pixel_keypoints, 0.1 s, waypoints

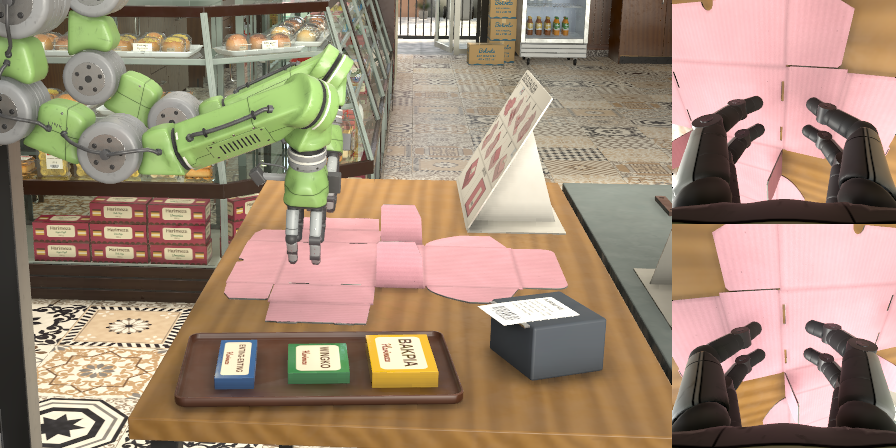R -48 35 1729, -2 86 52, 8 -51 85, 48, tips 18 -32 146, 18 32 146, -18 32 146, -18 -32 146. L -28 -38 2001, -7 100 0, 5 0 100, 48, tips 18 32 147, 18 -32 147, -18 -32 147, -18 31 146. Base. Camera 571, 0 -96 -27

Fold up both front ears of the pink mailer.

R442446489436560490442526490i500500500m500500500r500500500 L470375514464469514462468515t500499500i500500501m500500500r500500500 B500500500
